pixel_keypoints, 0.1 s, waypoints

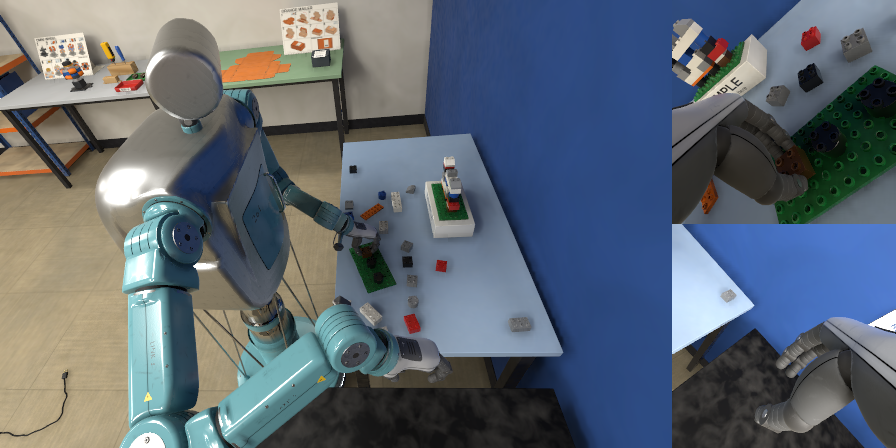R 136 265 619, 11 70 70, 99 -15 -1, 48, tips 15 15 125, 21 78 125, 4 78 125. L 103 89 1169, 12 69 71, -94 30 -13, 26, tips 14 -23 124, 21 -64 125, 4 -65 124. Base. Camera 926, -11 -70 -70

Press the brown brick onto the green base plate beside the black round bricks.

R579674500555724502596717500t500500500i500500500m500500500 L527501501525540502534536501t503477494i499515495m500506498 B501500500
